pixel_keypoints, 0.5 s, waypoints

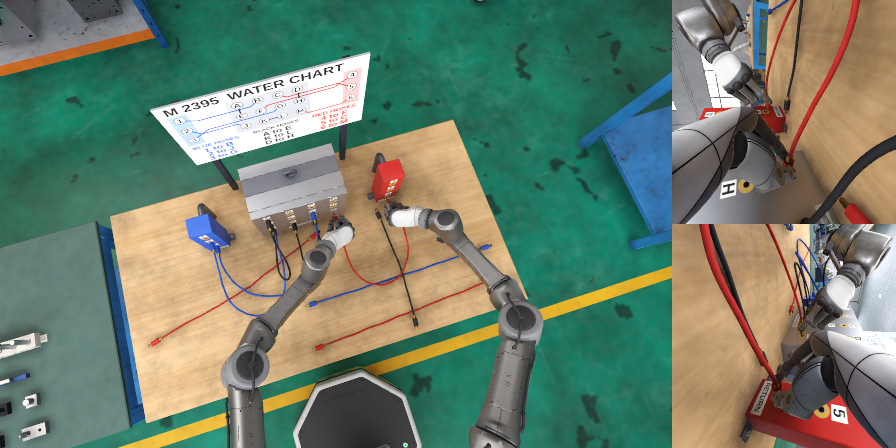R 189 -63 1347, -23 -53 82, -96 29 -8, 2, tips 16 37 134, 26 61 136, 7 49 67, -11 47 60. L 1 -7 1332, -22 -53 82, -96 28 -8, 2, tips 16 -38 134, 17 -64 135, 7 -49 67, -11 -47 60. Base. Camera 1350, 1 -24 -97

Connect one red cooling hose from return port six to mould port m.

R566495502555467501552468502t510520492i495479490m500500500r500500500 L507523502497493502500491501t501479492i504523491m500500500r500500500 B500500500
